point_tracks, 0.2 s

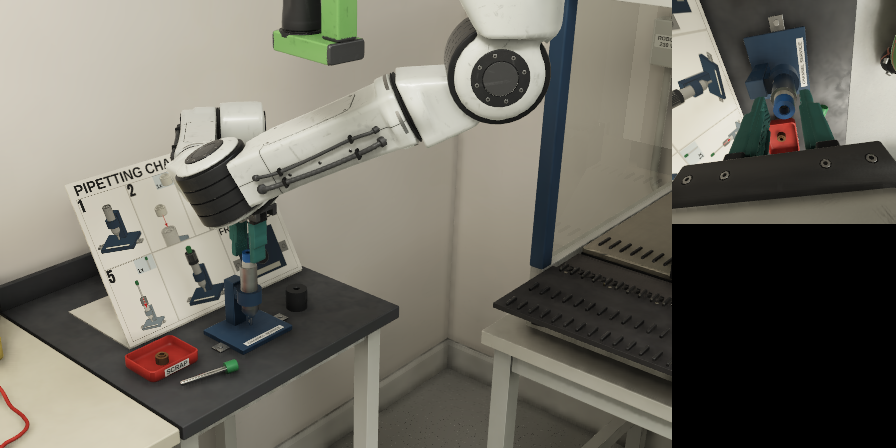R -150 46 1599, 0 92 40, 75 26 -61, 34. Base. Camera 840, 0 -92 -40
0: (244.9, 184.2, 1.552)
1: (236.8, 245.3, 1.616)
2: (258.6, 254.2, 1.583)
base: (0.000, 0.000, 0.000)

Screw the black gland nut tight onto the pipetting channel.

0: (247.2, 174.3, 1.550)
1: (238.9, 235.8, 1.614)
2: (260.8, 244.5, 1.581)
